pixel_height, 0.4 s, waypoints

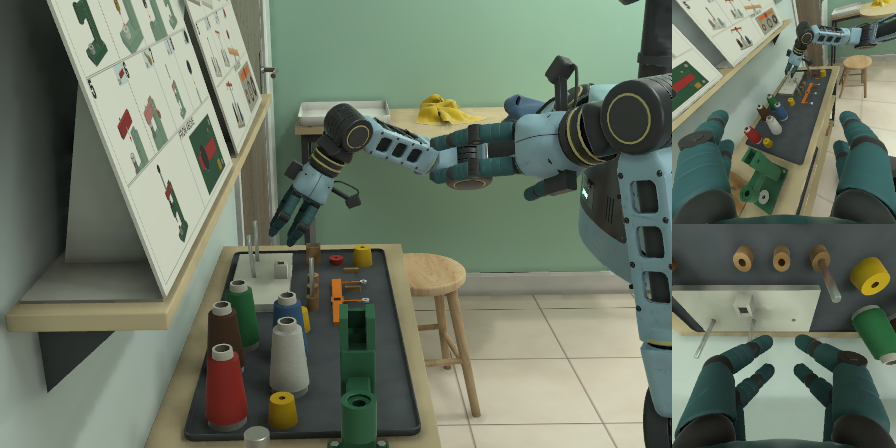R -103 481 1359, -54 84 -1, 2 1 -100, 22, tips 18 -19 131, 19 19 131, -19 19 131, -19 -19 131. L 168 238 866, -50 42 76, 86 29 41, 112, tips 19 66 131, 19 -66 131, -19 -66 131, -19 66 131. Base. Camera 621, -1 33 94, 100 2 0

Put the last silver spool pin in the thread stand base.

R308243131500500499501t500501500i500500500m500500500r500500500 L488168383500500500500t500500500r500500500 B500500500
